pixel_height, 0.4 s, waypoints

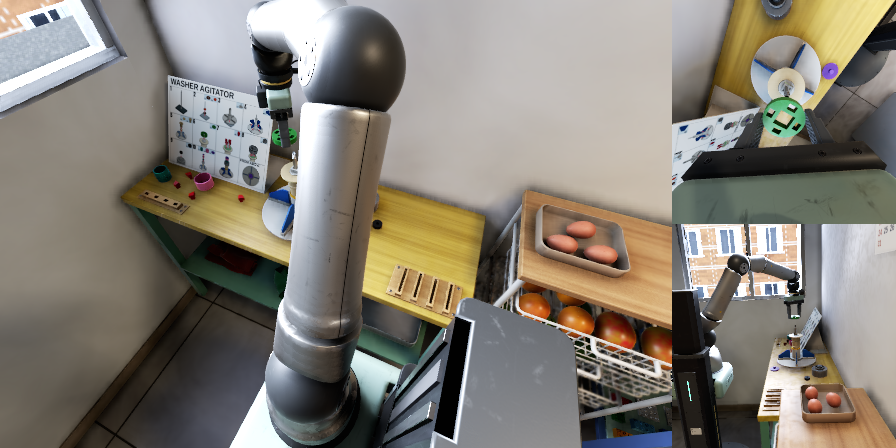R -123 420 623, -1 100 0, 18 0 -98, 58. Camera 712, 0 77 63, 100 0 0

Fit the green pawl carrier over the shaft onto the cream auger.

R293151241500497499494
